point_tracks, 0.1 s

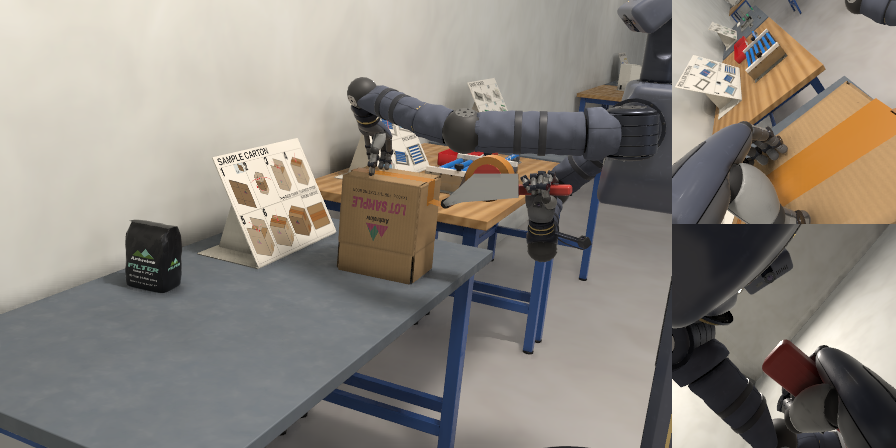R 466 -99 1810, -40 -31 -86, 24 -94 23, 0, tips 19 60 107, 20 40 77, 6 33 75, -8 28 72, -20 34 75. L 107 -143 2029, -7 96 28, -43 22 -88, 71, tips 16 -4 125, 21 -90 125, 5 -89 125, -12 -90 121, -27 -91 108. Base. Camera 1446, 7 -96 -27
0: (550.1, 196.9, 1.913)
1: (540.6, 183.2, 1.807)
2: (542.2, 175.0, 1.812)
3: (0.019, 0.060, 0.107)
4: (0.020, 0.040, 0.077)
5: (0.006, 0.033, 0.075)
6: (-0.008, 0.028, 0.072)
7: (-0.020, 0.034, 0.075)
10: (381.4, 119.2, 1.995)
11: (370.4, 169.3, 1.989)
12: (384.1, 163.5, 2.068)
13: (0.016, -0.004, 0.125)
14: (0.021, -0.090, 0.125)
15: (0.005, -0.089, 0.125)
16: (-0.012, -0.090, 0.121)
17: (-0.027, -0.091, 0.108)
base: (0.000, 0.000, 0.000)

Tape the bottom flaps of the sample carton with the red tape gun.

0: (556.0, 181.3, 1.902)
1: (544.6, 166.8, 1.798)
2: (545.5, 158.5, 1.804)
3: (0.022, 0.075, 0.095)
4: (0.019, 0.037, 0.069)
5: (0.006, 0.033, 0.068)
6: (-0.009, 0.028, 0.067)
7: (-0.016, 0.035, 0.072)
10: (381.1, 122.4, 1.997)
11: (370.3, 172.4, 1.990)
12: (383.9, 166.8, 2.069)
13: (0.017, -0.004, 0.124)
14: (0.021, -0.089, 0.125)
15: (0.005, -0.090, 0.126)
17: (-0.028, -0.092, 0.108)
